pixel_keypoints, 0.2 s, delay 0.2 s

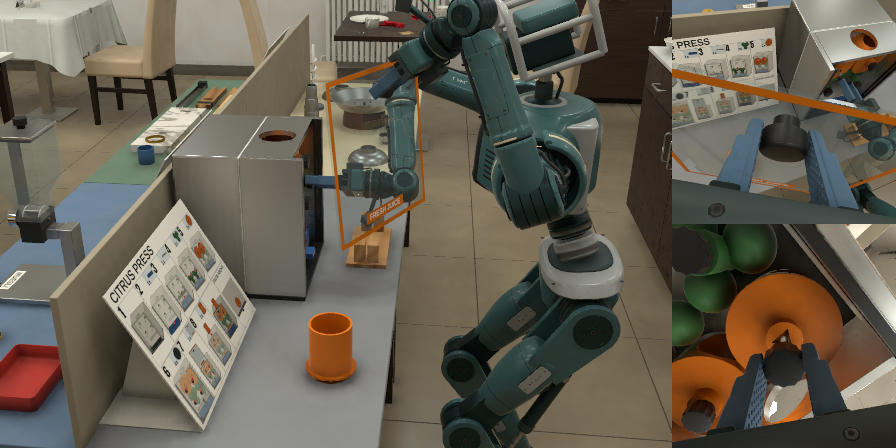R -54 -95 1817, -99 -5 12, -12 -9 -99, 30. L 82 -230 1374, -60 43 68, 59 -33 73, 35. Base. Camera 1685, -1 -91 -41

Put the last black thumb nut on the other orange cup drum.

R523439501471437493470435509 L596235500551293490544296509 B500500500
